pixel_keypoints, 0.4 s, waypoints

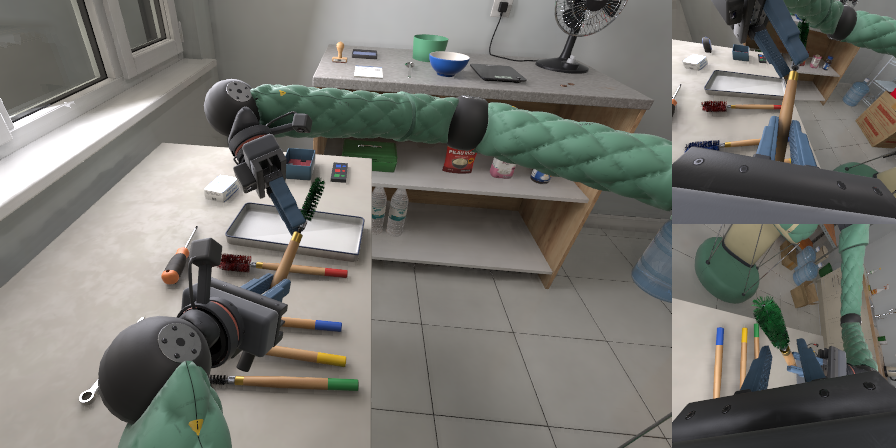R -61 -2 551, 48 86 -16, 15 -27 -95, 36. L -85 86 515, 34 -19 92, 92 26 -28, 17. Camera 577, 4 -81 -59

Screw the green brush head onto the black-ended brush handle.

R431381470455497498466486502 L385647500445594504432587495
